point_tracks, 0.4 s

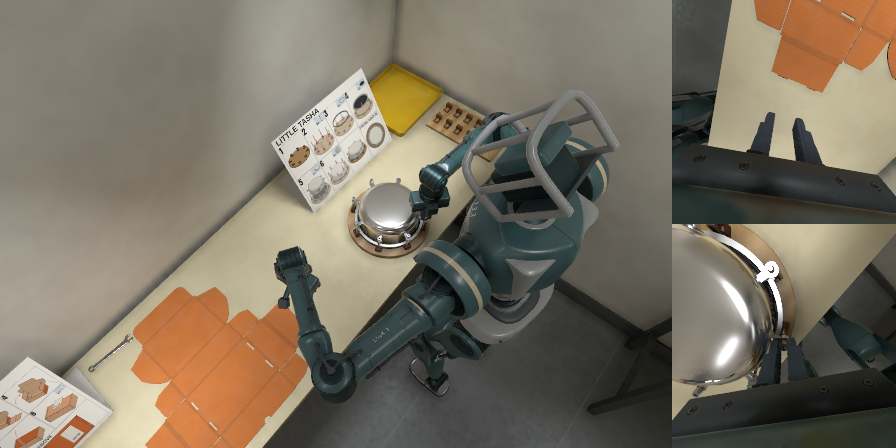R 284 -28 1453, 7 47 88, 99 -16 1, 10. L -94 190 1291, 6 49 87, -85 -44 30, 26. Base. Camera 1381, -6 -48 -88
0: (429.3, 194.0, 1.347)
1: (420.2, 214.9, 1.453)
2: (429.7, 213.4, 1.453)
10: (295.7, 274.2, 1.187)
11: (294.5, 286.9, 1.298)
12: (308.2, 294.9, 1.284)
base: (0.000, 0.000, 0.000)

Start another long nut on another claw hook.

0: (429.2, 194.0, 1.347)
1: (421.9, 212.9, 1.455)
2: (428.0, 215.4, 1.450)
10: (295.7, 274.2, 1.187)
11: (294.6, 286.9, 1.299)
12: (308.2, 294.9, 1.285)
